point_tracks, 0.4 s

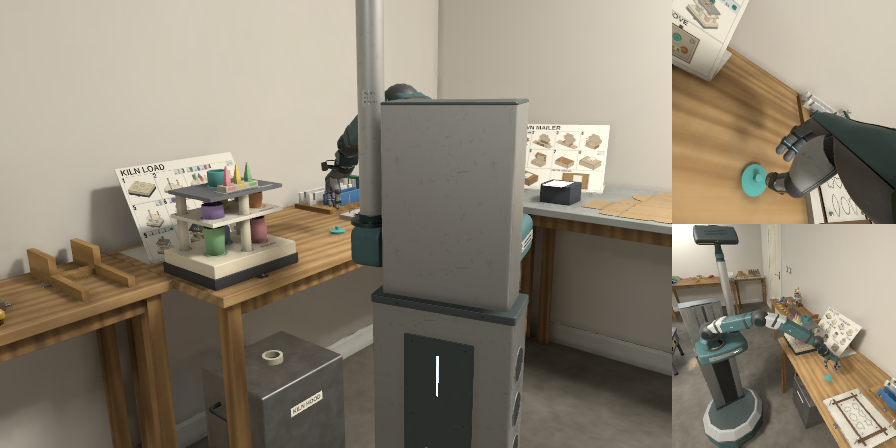R -5 -67 1924, 3 97 25, -36 -23 90, 29, tips 15 25 124, 22 69 125, 4 69 125. Base. Camera 1326, -3 -97 -25
0: (332.2, 166.5, 1.894)
1: (336.2, 204.2, 1.902)
2: (330.8, 201.3, 1.946)
3: (0.015, 0.025, 0.124)
4: (0.022, 0.069, 0.125)
5: (0.004, 0.069, 0.125)
base: (0.000, 0.000, 0.000)

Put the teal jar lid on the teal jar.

0: (332.9, 166.3, 1.894)
1: (336.8, 204.0, 1.902)
2: (331.3, 201.1, 1.946)
base: (0.013, 0.000, 0.015)
